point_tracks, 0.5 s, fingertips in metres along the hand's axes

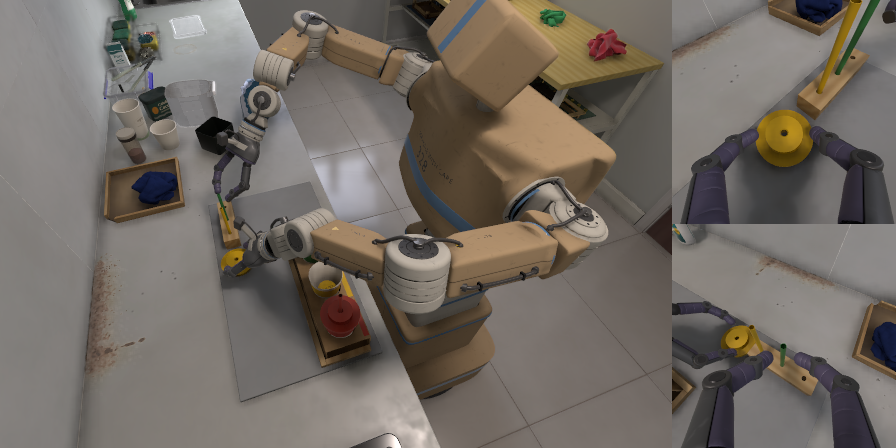R -272 -78 888, -46 86 21, -76 -51 42, 23, tips 0 -21 146, 0 19 147. L -233 78 873, -63 21 74, 44 -69 57, 59, tips 0 38 146, 0 -37 146. Base. Camera 1614, 0 -64 -77
0: (243.4, 146.3, 0.864)
1: (228.7, 195.2, 0.879)
2: (217.5, 186.8, 0.898)
3 thumb: (0.000, -0.021, 0.146)
4 index: (0.000, 0.019, 0.147)
10: (261.9, 247.5, 0.784)
11: (246.9, 243.7, 0.896)
12: (227.5, 268.2, 0.851)
13 thumb: (0.000, 0.038, 0.146)
14 index: (0.000, -0.037, 0.146)
base: (0.000, 0.000, 0.000)

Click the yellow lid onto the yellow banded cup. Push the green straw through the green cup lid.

0: (241.1, 153.9, 0.869)
1: (224.5, 200.9, 0.888)
2: (217.2, 195.3, 0.899)
3 thumb: (0.000, -0.013, 0.146)
4 index: (0.000, 0.011, 0.147)
10: (260.6, 249.9, 0.797)
11: (244.0, 248.1, 0.903)
12: (228.7, 267.4, 0.868)
13 thumb: (0.000, 0.029, 0.146)
14 index: (0.000, -0.029, 0.147)
